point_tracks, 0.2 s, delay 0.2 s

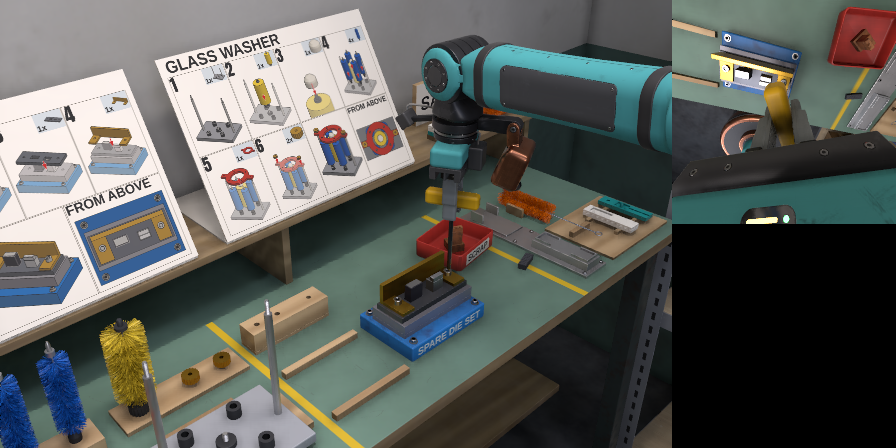R 181 -25 1143, 4 87 50, 38 -47 80, 19. Camera 749, -4 -87 -50
0: (454.4, 136.0, 1.084)
1: (447.6, 213.0, 1.128)
2: (454.0, 201.5, 1.159)

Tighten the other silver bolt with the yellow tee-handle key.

0: (453.4, 136.7, 1.084)
1: (454.0, 210.4, 1.136)
2: (446.4, 204.9, 1.152)
